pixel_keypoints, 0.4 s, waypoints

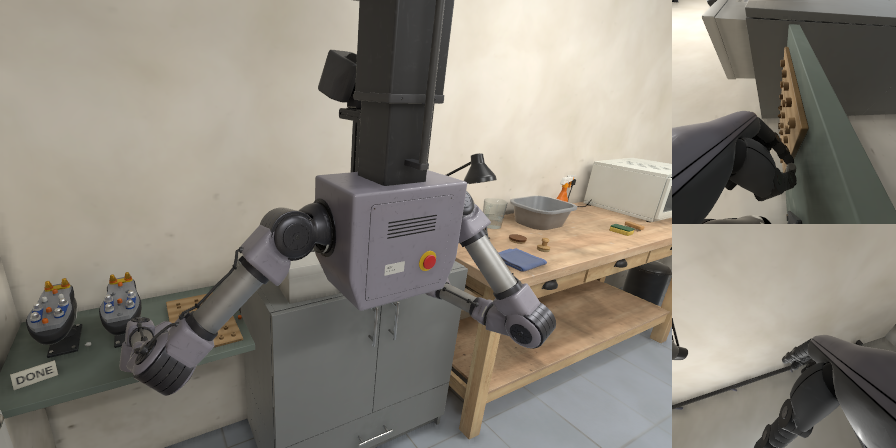R 374 -5 1298, 66 -75 11, -73 -59 36, 96, tips 15 -12 123, 26 105 124, 5 106 125, -16 106 122, -40 102 103. L -545 376 1219, -54 32 78, -67 40 -62, 2, tips 14 -34 124, 21 -57 126, 5 -44 67, -12 -41 59, -27 -38 54. Base. Camera 813, 3 -94 -34

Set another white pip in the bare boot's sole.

R587536500 L346634494344646504347642499t502494499i499507498m500500501r500500500l500500501 B500500500
